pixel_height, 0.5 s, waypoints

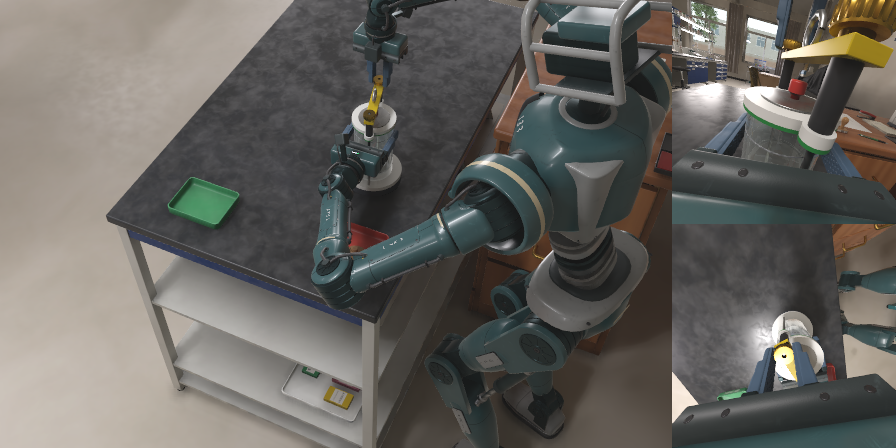R 68 1159 1427, 0 100 0, 88 0 -48, 24. L 56 1267 1375, 43 -2 90, 90 0 -43, 89. Base. Camera 1415, -2 76 65, 100 3 0

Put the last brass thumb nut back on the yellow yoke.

R379078256500510499515 L373129148499499500491 B500500500
